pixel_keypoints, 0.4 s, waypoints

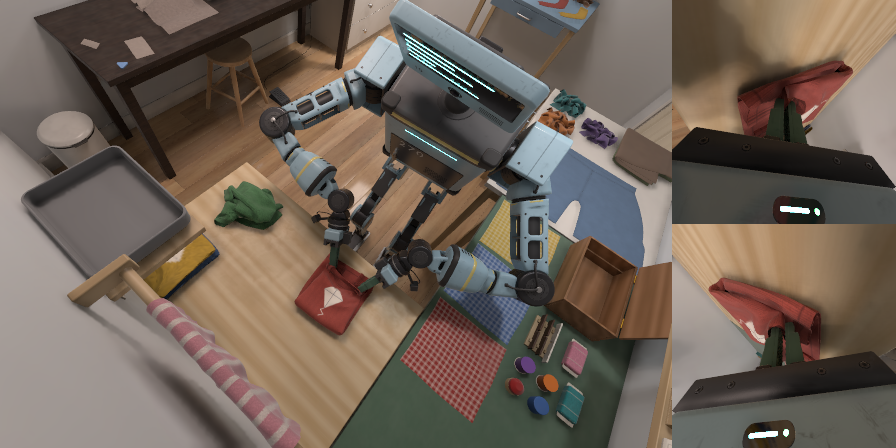R -8 129 979, -12 97 22, 31 -18 93, 6. L 85 199 958, -76 55 34, -29 19 -94, 4. Base. Camera 1709, 14 -46 -87

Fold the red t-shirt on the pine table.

R502502503495558499499553508 L558563502526595495529588510 B501500500
